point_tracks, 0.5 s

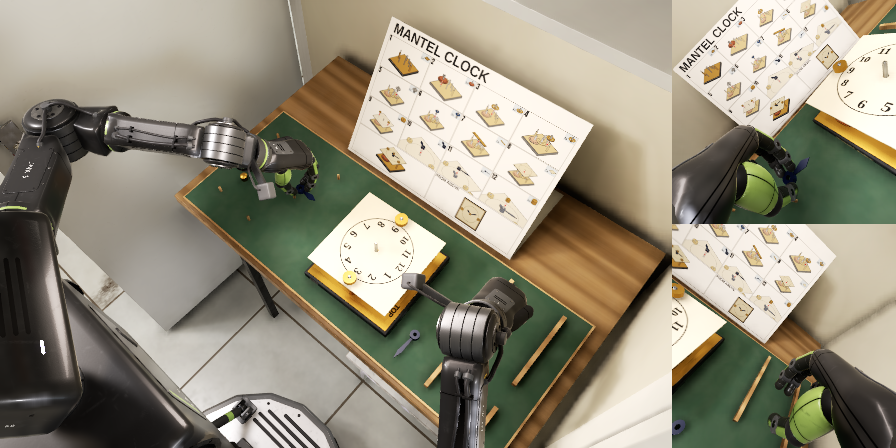R 238 151 901, 8 49 87, 67 -67 32, 29, tips 14 25 124, 24 68 125, 6 68 125, -10 40 66, -21 39 60. L -70 -73 1095, 8 49 87, -84 50 -20, 12, tips 15 -33 124, 24 -59 125, 6 -59 125, -10 -41 62, -21 -40 56. Base. Camera 1007, -8 -49 -87
0: (496.3, 287.7, 0.797)
1: (474.9, 328.4, 0.894)
2: (492.8, 306.4, 0.909)
3: (0.014, 0.025, 0.124)
4: (0.024, 0.068, 0.125)
5: (0.006, 0.068, 0.125)
6: (-0.010, 0.040, 0.066)
7: (-0.021, 0.039, 0.060)
10: (289.5, 148.3, 0.991)
11: (291.8, 189.5, 1.092)
12: (305.7, 181.6, 1.098)
13: (0.015, -0.033, 0.124)
14: (0.024, -0.059, 0.125)
15: (0.006, -0.059, 0.125)
16: (-0.010, -0.041, 0.062)
17: (-0.021, -0.040, 0.056)
base: (0.000, 0.000, 0.000)

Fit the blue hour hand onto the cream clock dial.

0: (496.7, 288.0, 0.797)
1: (475.4, 328.5, 0.893)
2: (493.1, 306.7, 0.909)
3: (0.015, 0.025, 0.124)
6: (-0.010, 0.041, 0.066)
10: (339.3, 177.7, 0.917)
11: (337.2, 218.3, 1.019)
12: (350.6, 211.2, 1.024)
13: (0.015, -0.034, 0.124)
14: (0.023, -0.058, 0.125)
15: (0.006, -0.058, 0.125)
16: (-0.010, -0.041, 0.061)
